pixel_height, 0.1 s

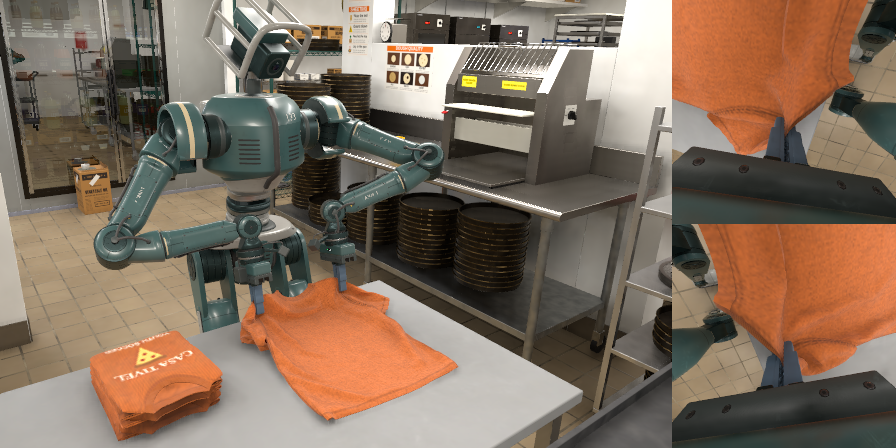R -180 632 1201, 14 97 -20, 55 -24 -80, 3. L 28 633 1344, 13 97 -20, -55 24 80, 3. Base. Camera 675, 1 32 95, 100 -2 0

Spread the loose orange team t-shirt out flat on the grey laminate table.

R255310032504500503497 L338287030504500503497 B500500500
